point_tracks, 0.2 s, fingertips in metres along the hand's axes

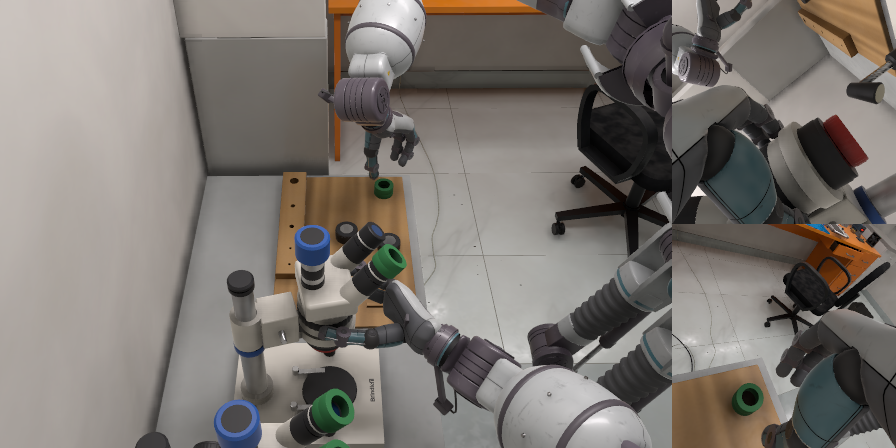R 110 -131 1445, -2 73 69, 72 -47 52, 58, tips 21 19 153, 33 97 154, 9 97 154. L -6 129 1046, -99 -9 -5, -3 70 -71, 81, tips 21 -7 153, 34 -109 155, 9 -109 155. Base. Camera 1893, 0 -71 -70
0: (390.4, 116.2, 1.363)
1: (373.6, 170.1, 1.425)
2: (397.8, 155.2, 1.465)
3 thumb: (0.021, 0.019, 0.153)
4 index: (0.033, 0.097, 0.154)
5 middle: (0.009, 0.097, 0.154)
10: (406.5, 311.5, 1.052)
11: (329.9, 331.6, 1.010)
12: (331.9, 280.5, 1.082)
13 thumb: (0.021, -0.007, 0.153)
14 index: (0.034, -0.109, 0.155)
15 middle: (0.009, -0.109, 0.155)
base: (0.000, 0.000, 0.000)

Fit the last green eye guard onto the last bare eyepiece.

0: (387.3, 122.7, 1.404)
1: (372.6, 174.7, 1.469)
2: (396.0, 158.9, 1.508)
10: (406.3, 311.4, 1.052)
11: (329.9, 327.6, 1.015)
12: (331.6, 283.9, 1.077)
13 thumb: (0.024, -0.034, 0.151)
14 index: (0.033, -0.096, 0.155)
15 middle: (0.007, -0.096, 0.154)
